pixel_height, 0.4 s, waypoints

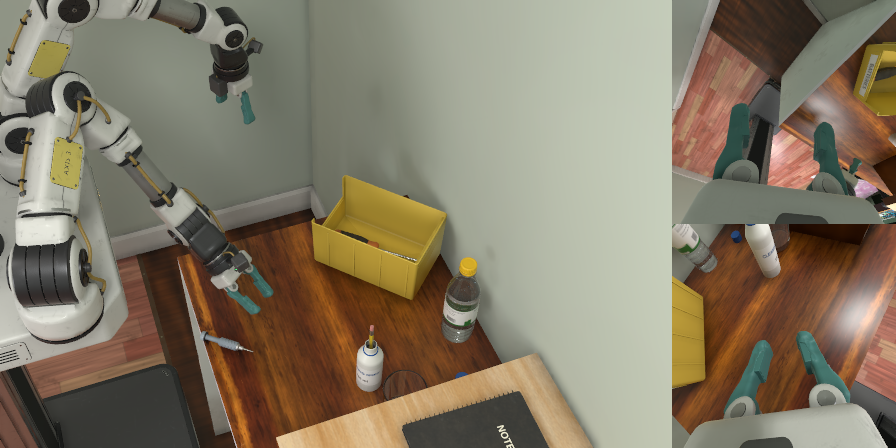R -141 1363 983, 63 69 -36, -50 0 -87, 28. L -200 1224 1357, 0 100 0, 69 0 -72, 72. Camera 1488, 0 76 65, 100 0 0

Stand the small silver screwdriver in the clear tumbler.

R214312084527487556500 L234106264500500500500
